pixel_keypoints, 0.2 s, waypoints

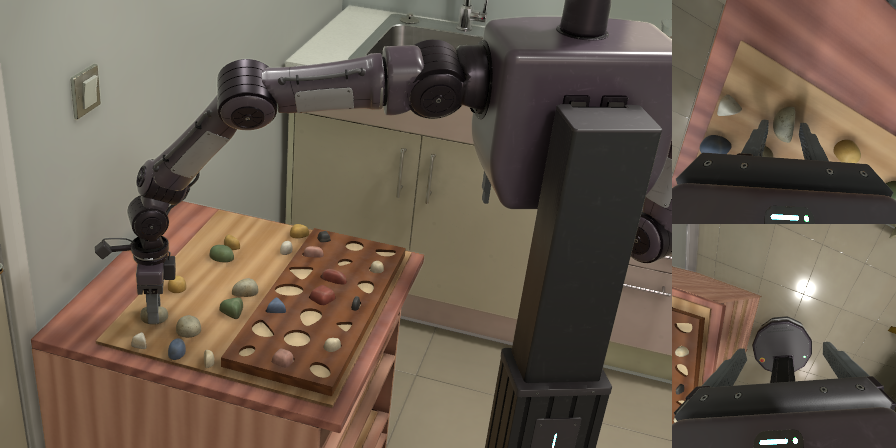R 378 -58 1976, -5 86 51, 99 -1 11, 110. L -355 166 1812, -5 86 51, -11 -51 85, 44. Base. Camera 1915, 5 -86 -51

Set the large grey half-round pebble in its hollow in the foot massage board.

R684382500 L315551501319618497318638506 B500500500
